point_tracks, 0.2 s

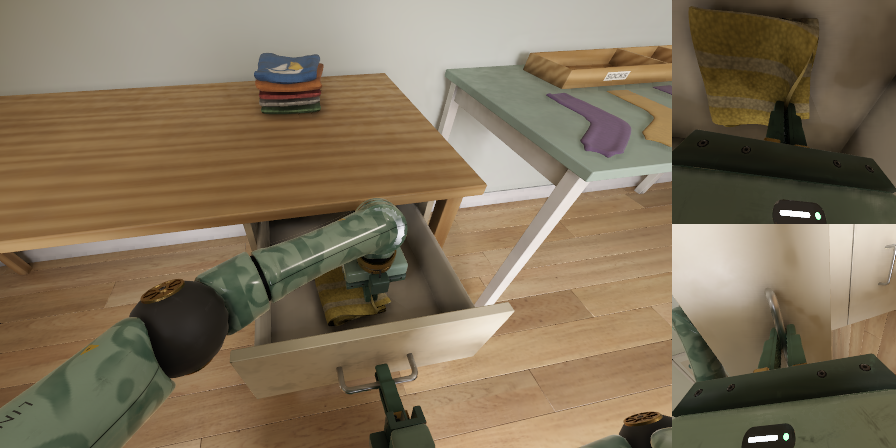R 76 244 451, -17 -53 83, 4 84 54, 10. L 72 147 587, 3 70 72, 98 -14 10, 3. Base. Head -10 45. Camera 1155, 0 -71 -71
0: (411.8, 469.3, 0.351)
1: (382.6, 370.1, 0.443)
2: (381.6, 380.3, 0.459)
10: (373.6, 258.6, 0.501)
11: (375.0, 292.5, 0.588)
12: (364.1, 294.4, 0.586)
base: (0.000, 0.000, 0.000)
head: (-0.172, 0.786)

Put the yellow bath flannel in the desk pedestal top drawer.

0: (411.3, 469.7, 0.351)
1: (381.9, 372.0, 0.445)
2: (381.1, 378.8, 0.456)
10: (375.6, 256.7, 0.503)
11: (376.9, 289.4, 0.593)
12: (365.6, 291.3, 0.590)
head: (-0.170, 0.785)
